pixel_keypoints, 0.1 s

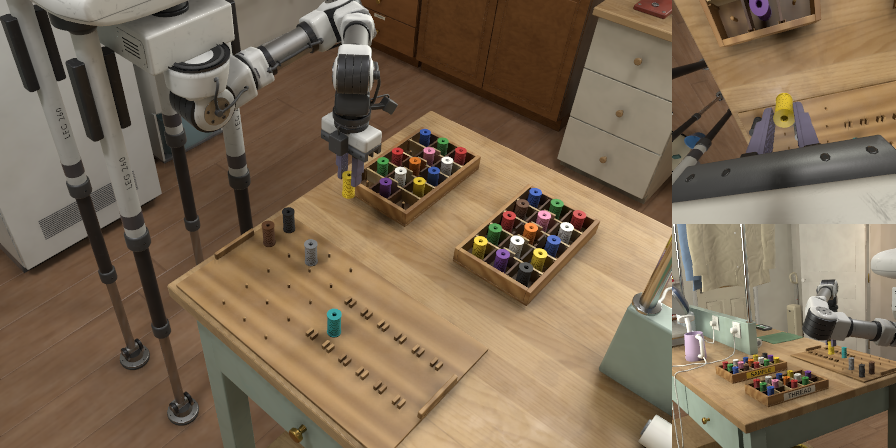R 26 -94 1301, -2 73 68, 73 47 -49, 25. Base. Camera 1874, 1 -73 -69

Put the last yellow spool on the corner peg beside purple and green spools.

R523327532517399525525405535 B500500500
